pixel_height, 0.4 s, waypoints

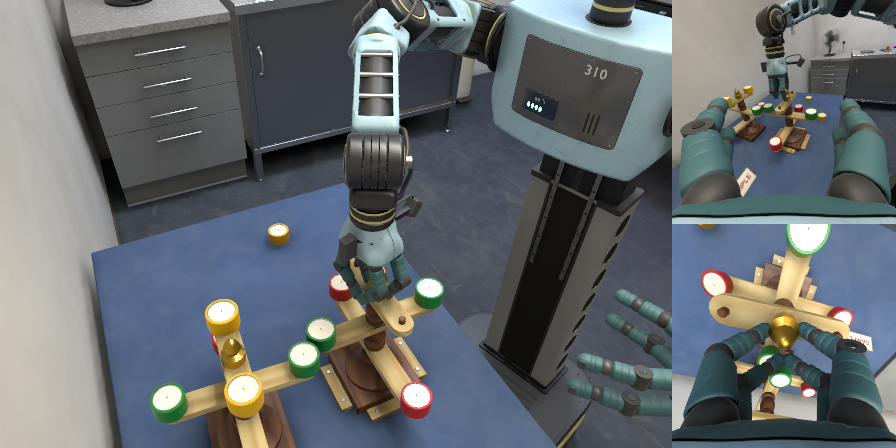R 44 577 533, 0 100 -1, 66 -1 -75, 24, tips 18 -20 131, 19 20 131, -19 6 127, -19 -5 127. L 290 476 362, -78 7 63, 63 13 77, 112, tips 19 66 131, 19 -66 131, -19 -66 131, -19 66 131. Base. Camera 808, -1 65 76, 100 1 0

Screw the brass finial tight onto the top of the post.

R366284231500548500485t500515495i500474488m500491495r500509495 L605340331500500500500 B500500500
